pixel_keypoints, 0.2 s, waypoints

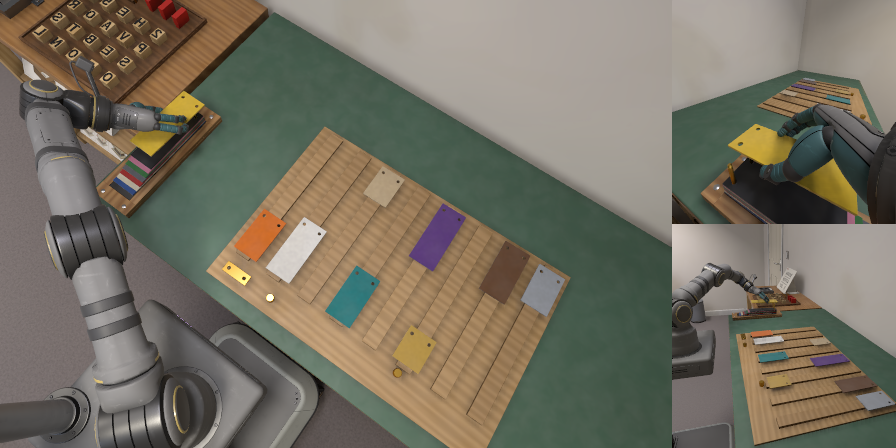R -335 -219 862, 37 -25 90, 88 42 -24, 49, tips 12 7 104, 18 64 106, 3 73 106. Base. Camera 1702, 4 -34 -94

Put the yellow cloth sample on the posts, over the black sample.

R281336512318326508339340512t500506501i500500500m500494499 B500500500
